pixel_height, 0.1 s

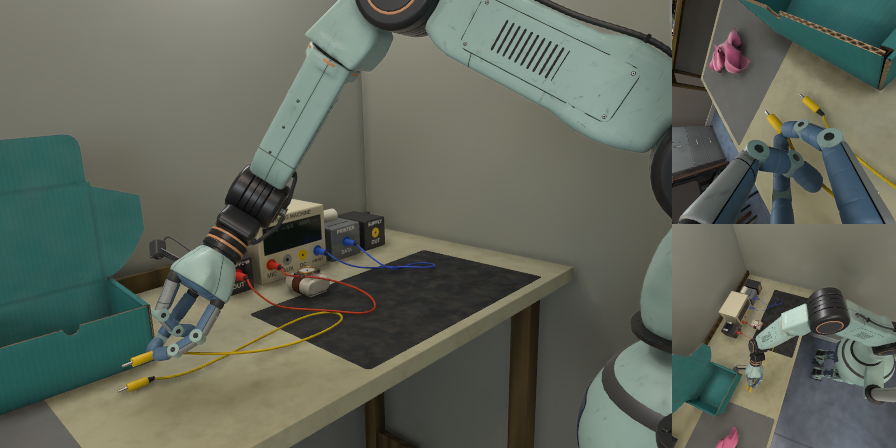R -255 327 669, -53 70 -48, 52 71 47, 13, tips 0 27 99, 8 1 144, -9 1 145. Base. Camera 391, -1 24 97, 100 5 0

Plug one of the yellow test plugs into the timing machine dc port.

R158347064500501500487t500500500i490498495m511498495 B500500500
